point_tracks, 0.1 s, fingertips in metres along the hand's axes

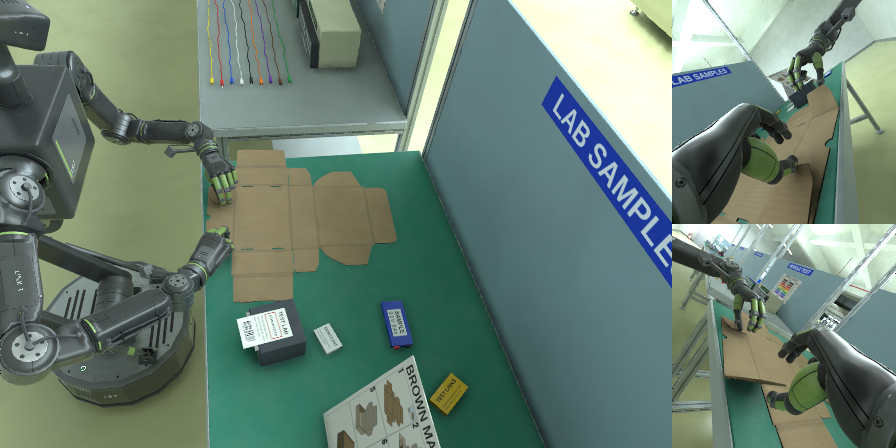R -301 65 1266, 12 10 99, 31 -95 6, 51, tips 14 14 124, 24 80 125, 6 80 125, -10 40 66, -21 39 60. L -326 -69 1423, 25 94 25, -44 -12 89, 26, tips 17 -29 123, 23 -70 126, 6 -71 125, -10 -40 66, -22 -39 60. Base. Camera 1117, 10 -63 -77
0: (199.8, 245.8, 1.147)
1: (213.4, 261.5, 1.264)
2: (222.3, 235.0, 1.268)
3 thumb: (0.014, 0.014, 0.124)
4 index: (0.024, 0.080, 0.125)
5 middle: (0.006, 0.080, 0.125)
6 ring: (-0.010, 0.040, 0.066)
7 little: (-0.021, 0.039, 0.060)
10: (209.4, 158.9, 1.394)
11: (220.5, 198.4, 1.444)
12: (224.4, 199.6, 1.403)
13 thumb: (0.017, -0.029, 0.123)
14 index: (0.023, -0.070, 0.126)
15 middle: (0.006, -0.071, 0.125)
16 ring: (-0.010, -0.040, 0.066)
17 little: (-0.022, -0.039, 0.060)
base: (0.000, 0.000, 0.000)

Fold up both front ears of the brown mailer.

0: (200.3, 241.4, 1.158)
1: (214.0, 256.5, 1.276)
2: (222.8, 230.2, 1.278)
3 thumb: (0.015, 0.013, 0.124)
4 index: (0.024, 0.079, 0.125)
6 ring: (-0.010, 0.041, 0.066)
10: (209.9, 160.1, 1.398)
11: (220.3, 199.3, 1.456)
12: (225.5, 200.9, 1.400)
13 thumb: (0.011, -0.012, 0.125)
16 ring: (-0.010, -0.040, 0.065)
17 little: (-0.021, -0.039, 0.060)
